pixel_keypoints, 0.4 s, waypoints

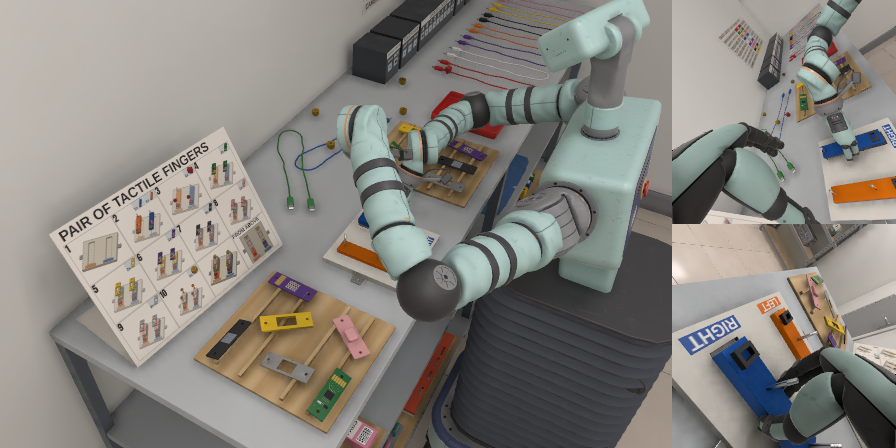R 127 5 1423, -15 59 79, -49 65 -58, 29, tips 13 17 104, 17 59 105, 3 59 105. L 52 -90 1184, -1 74 68, 1 68 -74, 81, tips 13 10 103, 18 -89 104, 3 -90 105. Base. Camera 1847, 1 -74 -68

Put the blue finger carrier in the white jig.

R567454500558496496552510502t501517496i500489497m500494498 L529351500
